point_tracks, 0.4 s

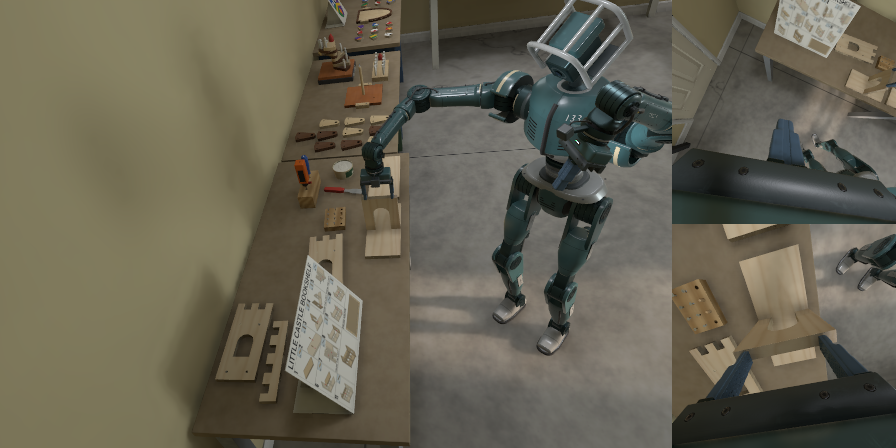R 166 -110 1813, 17 72 68, 98 -4 -20, 93. L 501 -89 1042, -23 73 64, -8 -67 74, 0. Base. Camera 1386, -17 -71 -68
0: (374.1, 170.2, 1.732)
1: (363.2, 195.5, 1.824)
2: (392.2, 193.9, 1.802)
10: (590.5, 137.7, 0.965)
11: (557.1, 180.5, 1.050)
12: (561.0, 185.9, 1.035)
base: (0.000, 0.000, 0.000)

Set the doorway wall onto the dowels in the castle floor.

0: (377.6, 174.2, 1.747)
1: (364.2, 198.3, 1.838)
2: (393.3, 198.2, 1.822)
10: (587.8, 138.5, 0.966)
11: (554.9, 181.3, 1.051)
12: (558.8, 186.7, 1.036)
